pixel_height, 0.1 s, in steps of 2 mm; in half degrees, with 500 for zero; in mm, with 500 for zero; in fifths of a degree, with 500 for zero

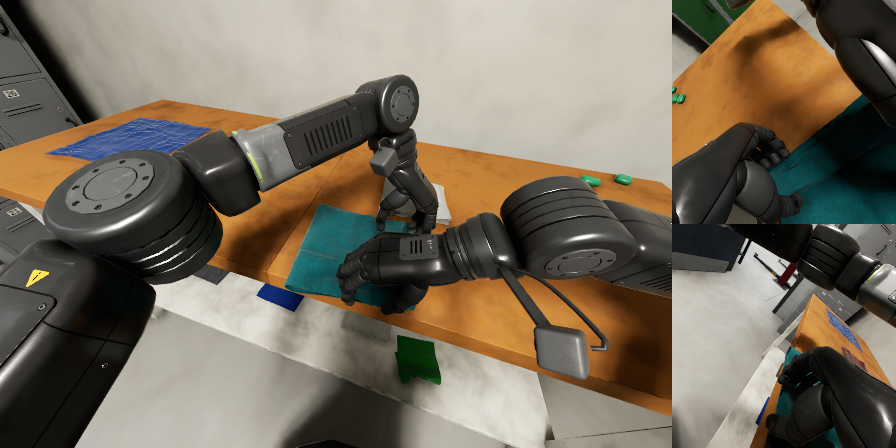R 61 306 163, -19 98 5, -95 -19 23, 40, tips 15 20 125, 21 74 125, 4 75 125, -12 75 121, -27 77 109. L 130 310 315, -19 98 5, -96 -19 22, 45, tips 15 -17 124, 22 -77 125, 4 -77 126, -13 -77 121, -27 -79 109. Head -10 30. Camera 1212, 3 69 73, 100 -4 0

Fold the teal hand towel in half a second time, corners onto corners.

R369297453500500500501t500500500i500500500m500500500r500500500l500500500 L395230449500500501501t500500500m500497501r500500500l500501500 E499500
